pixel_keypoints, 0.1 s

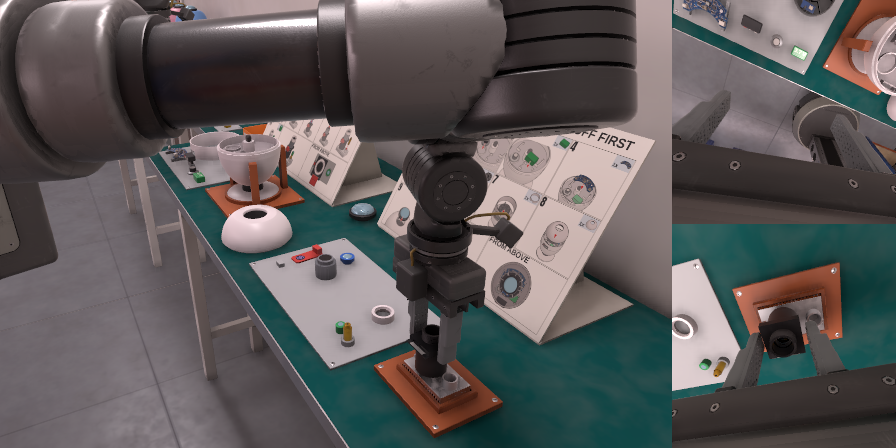R 116 138 675, 2 89 45, 46 39 -79, 46. L -373 -305 1221, 2 90 44, 63 33 -70, 110. Camera 1315, -2 -90 -45

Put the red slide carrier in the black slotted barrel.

R596504496576616497609658497 L320203500
